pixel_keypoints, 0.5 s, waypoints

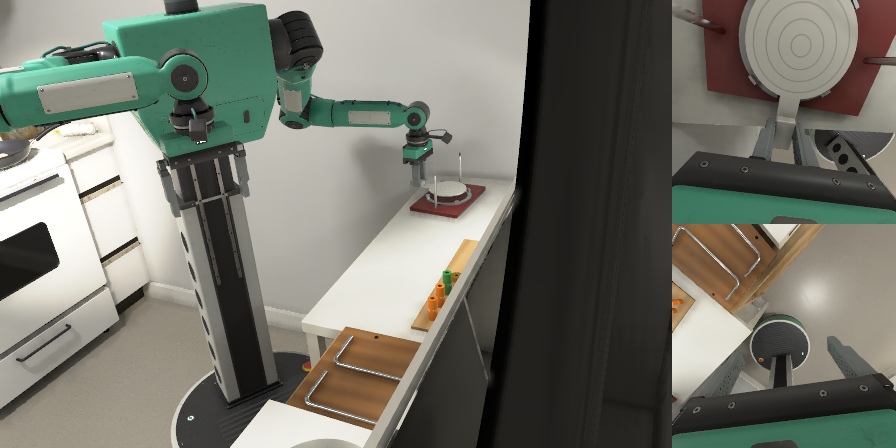R -211 -42 955, 11 89 43, -87 29 -39, 110. L 258 -133 1757, 10 89 44, -56 42 -72, 23. Base. Camera 724, -11 -89 -43

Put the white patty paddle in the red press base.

R360359500 L581390506580446511584443501 B500500500
